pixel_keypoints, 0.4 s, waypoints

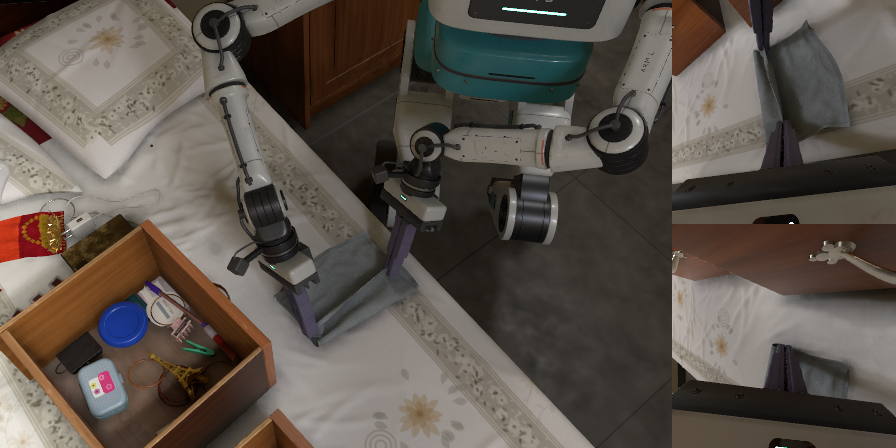R -48 186 1324, 26 83 49, -55 -29 78, 2. L 105 83 1391, -23 86 45, -50 -50 71, 2. Camera 1256, 2 -52 -85

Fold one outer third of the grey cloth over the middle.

R453574500478660494466646505 L572481500548556505561573495
